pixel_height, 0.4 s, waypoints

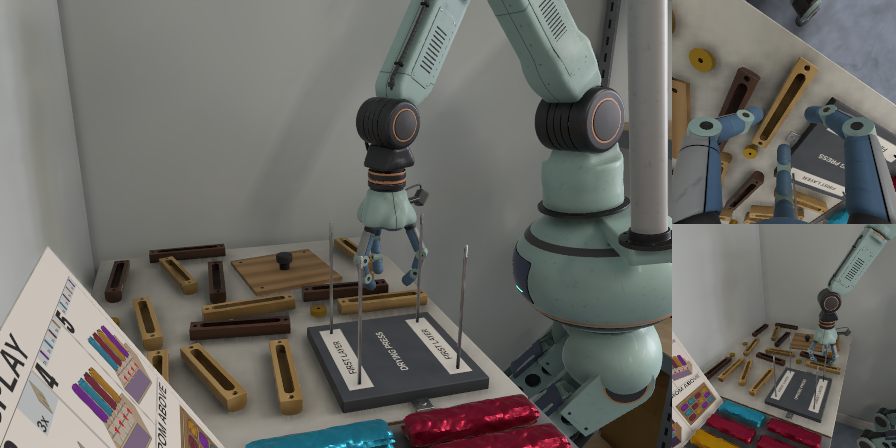R 81 379 902, 1 100 1, 25 0 -97, 55, tips 0 -35 146, 31 17 147, -31 17 147. Base. Camera 444, 0 31 95, 100 0 0

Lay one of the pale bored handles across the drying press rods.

R383297023500500500501t500500501i500500500m500500500
